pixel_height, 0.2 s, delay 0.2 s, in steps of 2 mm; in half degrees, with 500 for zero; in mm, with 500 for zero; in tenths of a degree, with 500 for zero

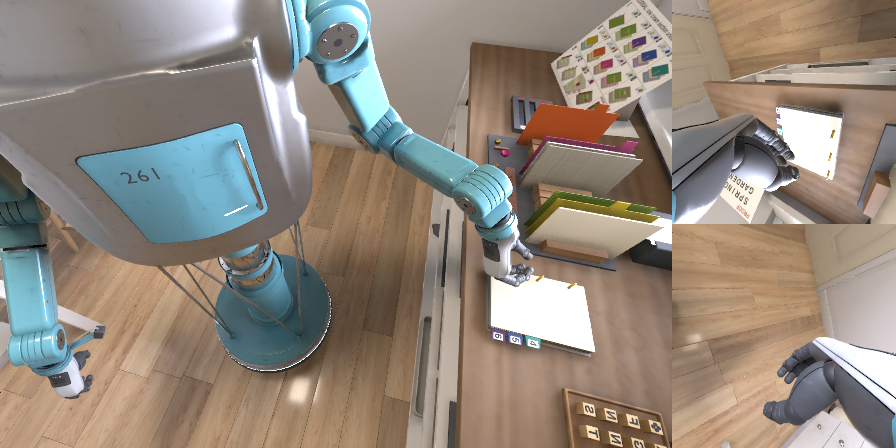R -626 845 124, -36 84 41, 6 46 -89, 40, tips 15 19 125, 21 74 125, 4 75 126. L 376 562 277, 88 46 11, 25 -64 72, 9, tips 15 -35 124, 21 -59 126, 4 -59 126. Base. Camera 1464, 0 84 55, 100 0 0

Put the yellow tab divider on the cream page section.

R085367310500500500501t500499500i500500501m500500500 L542228462467497511501t500500500i500500500m500500500 B500500500
